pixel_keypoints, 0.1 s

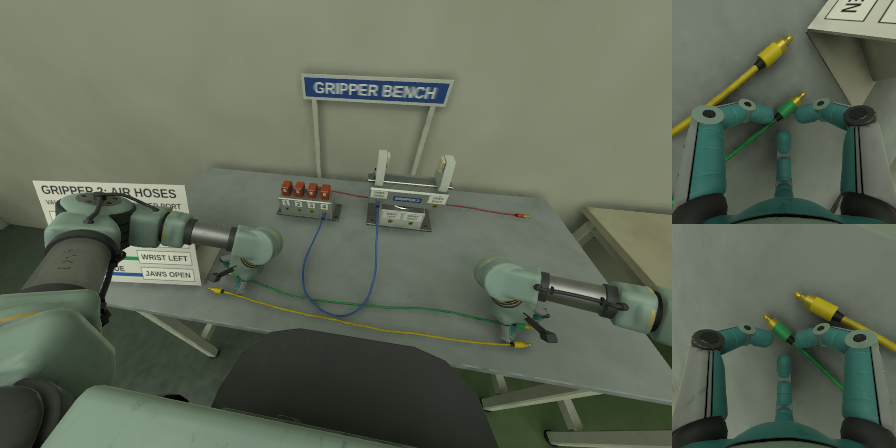R 473 258 589, 57 63 53, -80 29 52, 27, tips 0 -22 133, 19 11 133, -19 11 133. L -300 153 688, -55 44 71, -78 -57 -25, 27, tips 0 22 133, 18 -11 133, -18 -11 133. Base. Camera 623, 0 -69 -73

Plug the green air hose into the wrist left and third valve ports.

R668617513t500500500i500500500m500500500 L413557513394568510411581513t500500500i500500500m500500500 B500500500
